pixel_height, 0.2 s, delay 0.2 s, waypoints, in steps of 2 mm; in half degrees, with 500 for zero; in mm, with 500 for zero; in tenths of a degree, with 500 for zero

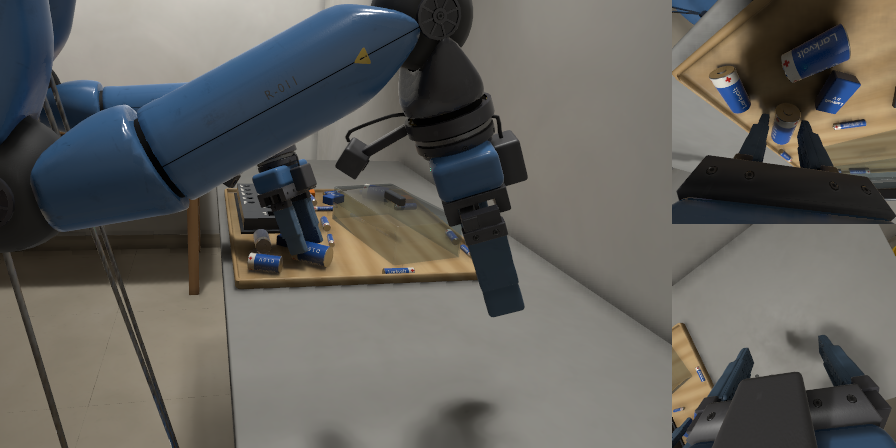R 152 183 446, 41 91 8, -7 12 -99, 94. L -28 301 793, 38 91 -18, 43 0 90, 41. Base. Camera 1121, 2 32 95, 100 -7 0

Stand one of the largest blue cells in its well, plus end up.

R491266469 L304247404500499500500 B501500500
